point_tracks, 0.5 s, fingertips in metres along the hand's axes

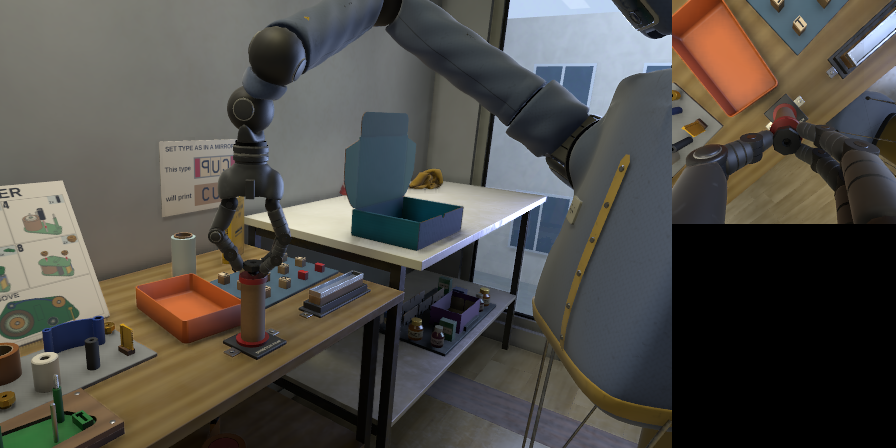R -152 66 832, -4 97 25, 99 1 14, 27, tips 0 -24 176, 15 25 178, -15 25 177. Camera 438, 5 -97 -25
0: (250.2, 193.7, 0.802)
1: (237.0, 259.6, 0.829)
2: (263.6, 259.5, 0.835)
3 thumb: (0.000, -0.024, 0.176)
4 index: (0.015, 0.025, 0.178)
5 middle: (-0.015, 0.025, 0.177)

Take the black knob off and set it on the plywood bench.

0: (250.9, 193.2, 0.798)
1: (243.8, 261.5, 0.816)
2: (257.8, 257.5, 0.840)
3 thumb: (0.000, 0.006, 0.161)
4 index: (0.015, 0.000, 0.168)
5 middle: (-0.015, 0.002, 0.169)
